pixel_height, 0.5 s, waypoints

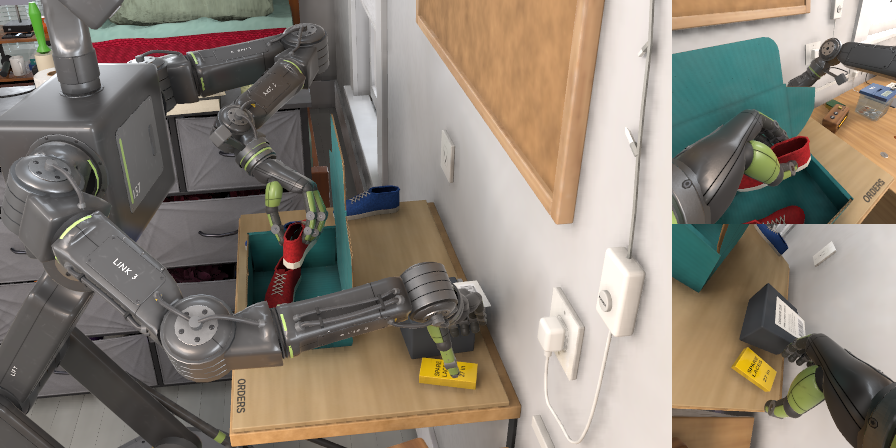R 155 752 880, 26 96 0, 21 -6 98, 73, tips 15 3 124, 21 91 126, 4 91 125, -12 92 122, -27 92 108. L -94 640 1048, 4 85 -53, -97 16 17, 24, tips 16 -26 124, 21 -65 125, 4 -66 125, -12 -68 121, -28 -69 109. Base. Camera 836, -2 51 86, 100 4 0

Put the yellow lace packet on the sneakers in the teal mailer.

R455348084500500500499t500500500i500500499m500499500r500501500l500502499 L300255152500496498485t502487497i500508497m500503499r500500500l500499500 B500500500
